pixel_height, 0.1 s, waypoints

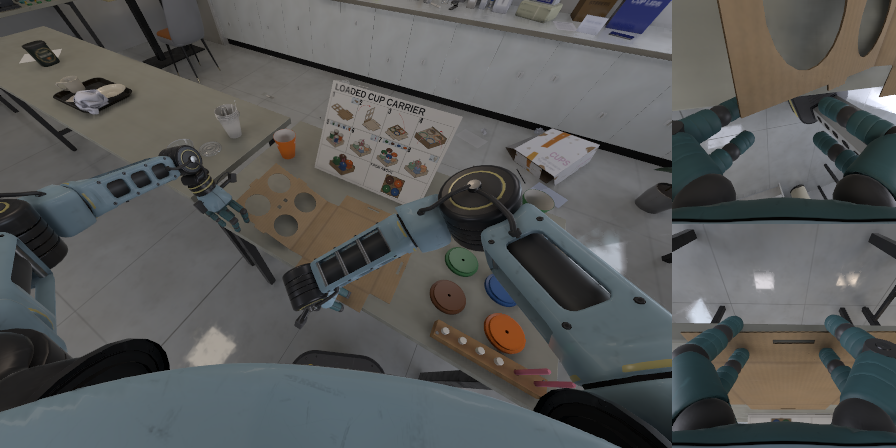R -21 620 197, 16 95 27, -87 1 50, 74, tips 18 -45 131, 19 45 131, -19 45 131, -19 -45 132. L -300 575 386, 29 94 -17, 82 -34 -46, 57, tips 19 37 119, 19 -37 119, -19 -36 119, -19 37 119. Base. Head 6 56. Camera 631, 0 83 56, 100 0 0

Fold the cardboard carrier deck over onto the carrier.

R327291001498501501499t500500500i500500500m500505501r500502501 L246212060505500507499t500500500i500500500m500500500r500500500 B500500500 E499500
